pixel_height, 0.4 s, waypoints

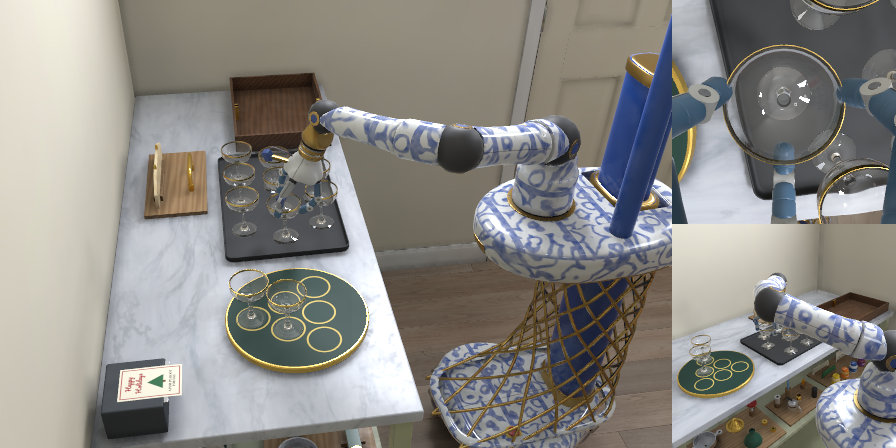R -99 1024 1431, -33 94 0, 46 16 87, 71, tips 0 -49 146, 42 26 146, -27 16 146. Camera 1135, 1 60 80, 100 -1 0

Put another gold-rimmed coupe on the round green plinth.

R291176199500481500485t500509499i487491498m510496497
